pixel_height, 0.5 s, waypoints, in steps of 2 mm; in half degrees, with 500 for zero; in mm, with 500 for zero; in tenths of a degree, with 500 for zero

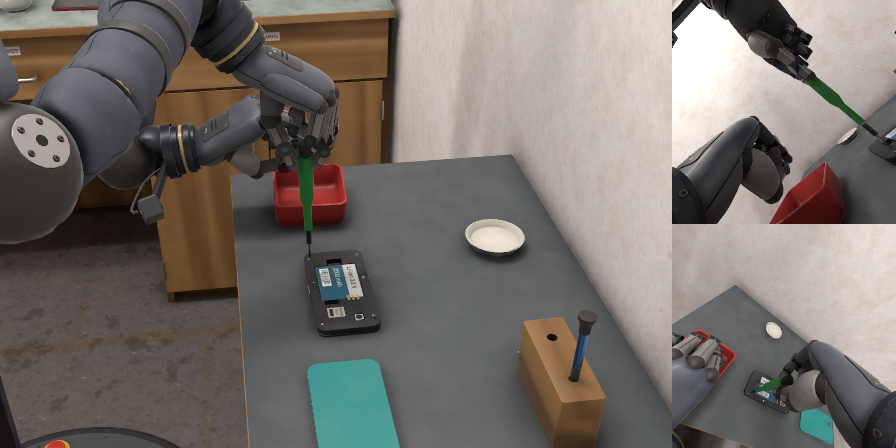R -38 464 823, 2 100 -5, 100 -2 7, 1, tips 16 37 124, 16 61 124, 7 45 63, -10 43 56, -22 42 51. L -36 528 938, 85 49 20, -51 86 5, 0, tips 21 -44 81, 17 -48 124, 6 -44 74, -10 -40 66, -23 -38 60. Base. Camera 1489, 0 56 83, 100 1 0

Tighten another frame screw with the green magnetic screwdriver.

R304158513501385501499t501518493i503483494m500500500r500499500l501499501 L308156481t500500500i500500501m500500501r500500500l500500500 B500500500
